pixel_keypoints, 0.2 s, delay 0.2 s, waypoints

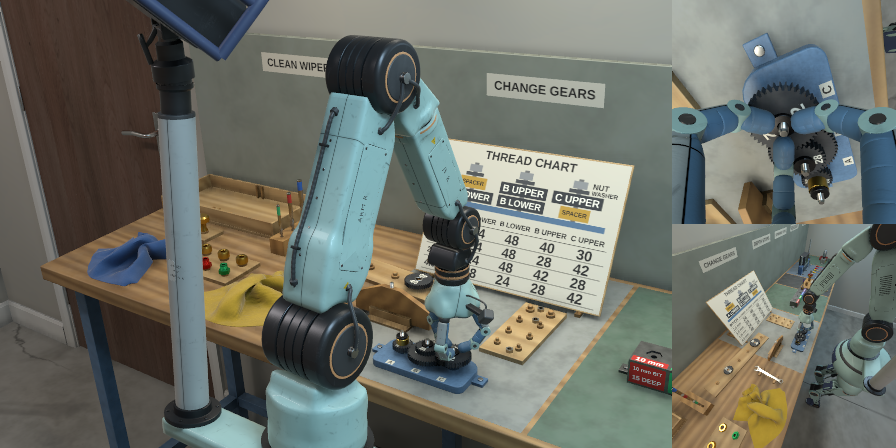R 210 230 1461, 7 91 40, -100 7 1, 16, tips 0 -17 132, 14 7 133, -14 8 133. Base. Camera 863, -7 -91 -40

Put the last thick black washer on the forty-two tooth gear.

R614594497627681497603683497t500499500i501502500m499502500 B499500500
